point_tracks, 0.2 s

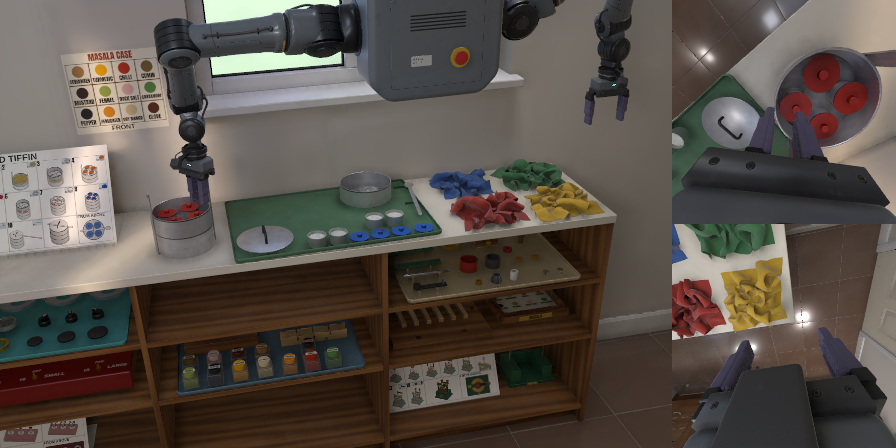R 805 -318 2089, 4 89 45, 98 -13 17, 94. L -390 -74 1988, 1 91 42, -82 -23 53, 28. Base. Camera 1822, -4 -89 -45
0: (608.7, 77.5, 2.034)
1: (585.9, 119.0, 2.079)
2: (620.4, 114.9, 2.099)
10: (194.3, 157.0, 1.938)
11: (192.5, 195.2, 2.000)
12: (204.4, 198.7, 1.975)
base: (0.000, 0.000, 0.000)

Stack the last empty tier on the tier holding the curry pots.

0: (608.8, 77.5, 2.034)
1: (586.0, 118.9, 2.078)
2: (620.5, 114.8, 2.098)
10: (206.8, 158.7, 1.918)
11: (205.6, 197.2, 1.981)
12: (216.1, 200.7, 1.956)
